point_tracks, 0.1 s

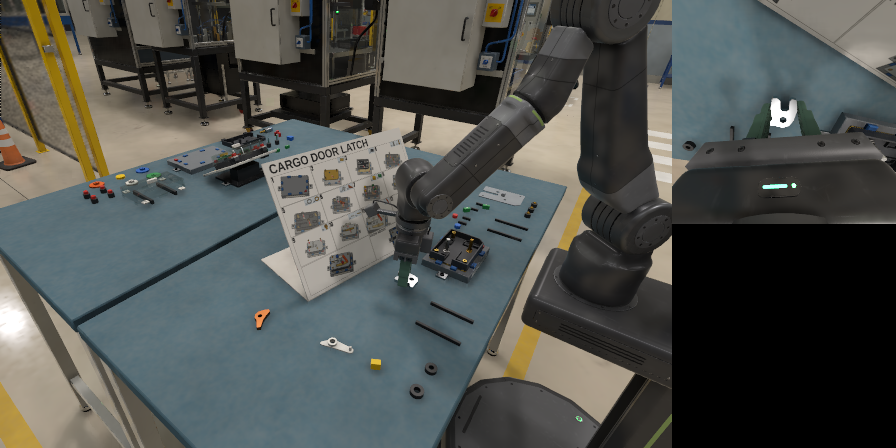R 151 112 822, -2 85 52, 31 -49 82, 37. Base. Camera 553, 2 -86 -52
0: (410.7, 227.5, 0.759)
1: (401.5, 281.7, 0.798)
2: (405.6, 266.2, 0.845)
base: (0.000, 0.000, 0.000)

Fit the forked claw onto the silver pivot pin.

0: (416.6, 209.5, 0.743)
1: (408.8, 264.6, 0.785)
2: (409.1, 251.9, 0.825)
